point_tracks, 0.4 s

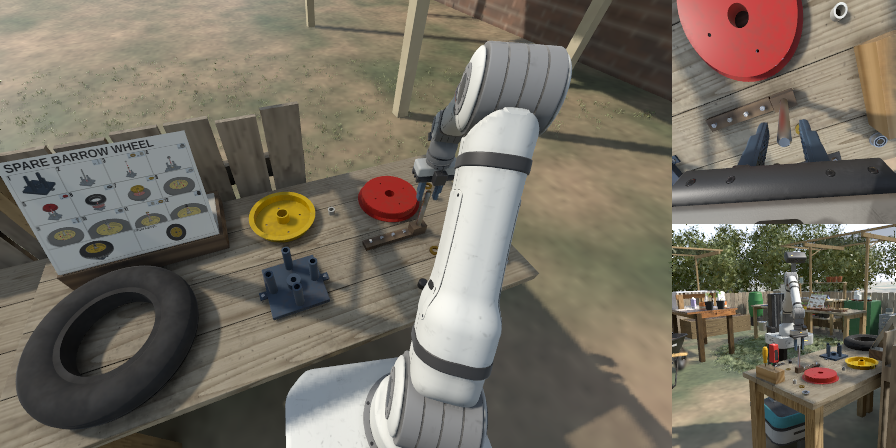R 269 -83 858, 0 65 76, 100 -7 5, 36. Base. Head -7 49. Camera 757, 0 -66 -75
0: (437.0, 161.5, 0.767)
1: (416.9, 195.2, 0.857)
2: (435.8, 194.0, 0.860)
base: (0.000, 0.000, 0.000)
head: (-0.128, 0.854)

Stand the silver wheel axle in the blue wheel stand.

0: (437.0, 161.8, 0.767)
1: (421.6, 195.2, 0.857)
2: (431.1, 194.6, 0.859)
